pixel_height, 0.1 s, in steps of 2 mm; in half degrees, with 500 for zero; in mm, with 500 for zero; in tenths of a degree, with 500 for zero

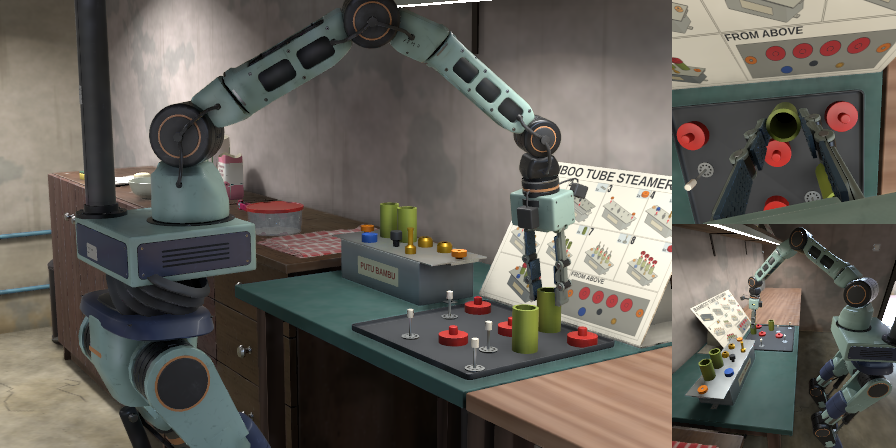R 372 425 1714, 11 99 10, 65 0 -76, 42. Base. Camera 1283, 0 17 98, 100 1 0

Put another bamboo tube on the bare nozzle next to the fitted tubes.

R547282436500500500496 B500500500
